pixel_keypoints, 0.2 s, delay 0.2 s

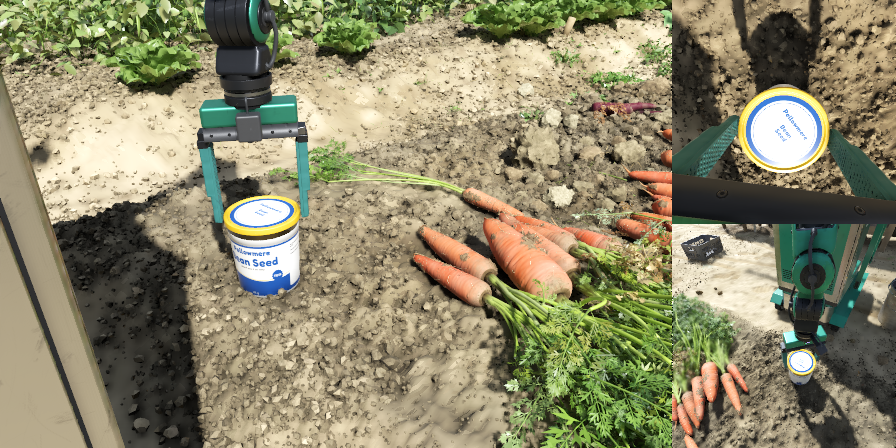R -112 -22 786, 4 88 47, 100 -7 5, 117. Camera 585, -4 -88 -48

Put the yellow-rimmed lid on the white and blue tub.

R417380512384495512468487512
